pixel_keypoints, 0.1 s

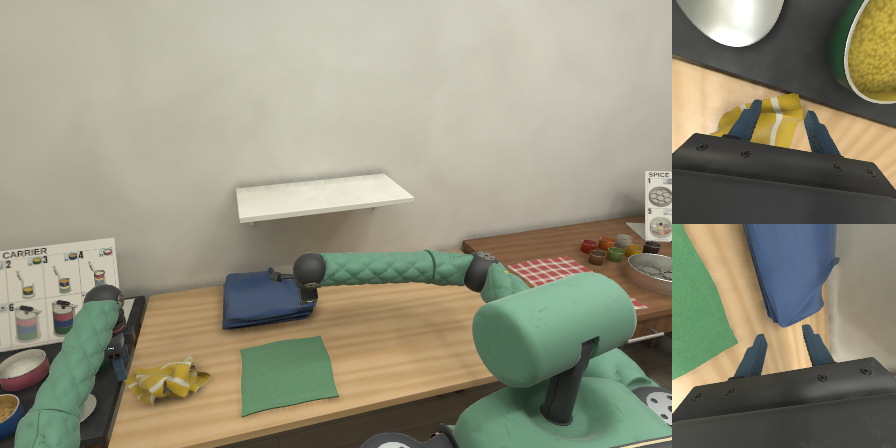R -99 205 1245, -15 42 89, -20 -90 39, 50. L -574 386 1116, 3 92 40, -34 -37 87, 61. Base. Camera 850, -2 -91 -41

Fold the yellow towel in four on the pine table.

R470582500 L278659501290699501287728501
